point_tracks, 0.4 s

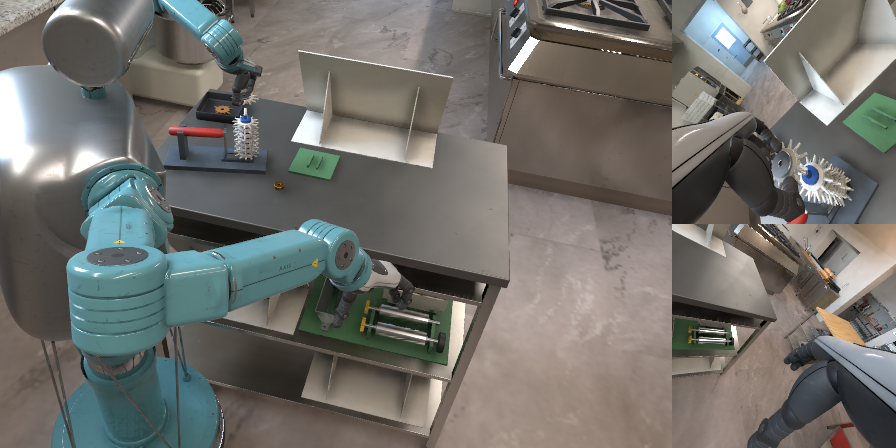R 55 143 923, -9 75 66, 88 -25 40, 96, tips 15 -12 123, 21 106 124, 4 106 125. L -231 -314 1411, -12 74 66, -24 62 -75, 24, tips 14 -20 107, 16 -73 108, 6 -45 63. Base. Camera 904, 9 -75 -66
0: (378.0, 257.8, 0.844)
1: (337.4, 320.3, 0.899)
2: (397.3, 298.5, 0.946)
3: (0.015, -0.012, 0.123)
4: (0.021, 0.106, 0.124)
5: (0.004, 0.106, 0.125)
10: (244.6, 54.8, 1.332)
11: (240.7, 103.3, 1.394)
12: (247.0, 95.4, 1.427)
13: (0.014, -0.020, 0.107)
14: (0.016, -0.073, 0.108)
15: (0.006, -0.045, 0.063)
base: (0.000, 0.000, 0.000)

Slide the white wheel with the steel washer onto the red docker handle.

0: (378.1, 257.8, 0.844)
1: (337.4, 320.3, 0.900)
2: (397.3, 298.5, 0.946)
10: (245.1, 59.4, 1.338)
11: (242.3, 106.2, 1.407)
12: (246.4, 100.9, 1.428)
13: (0.016, -0.024, 0.106)
14: (0.016, -0.069, 0.107)
15: (0.006, -0.045, 0.064)
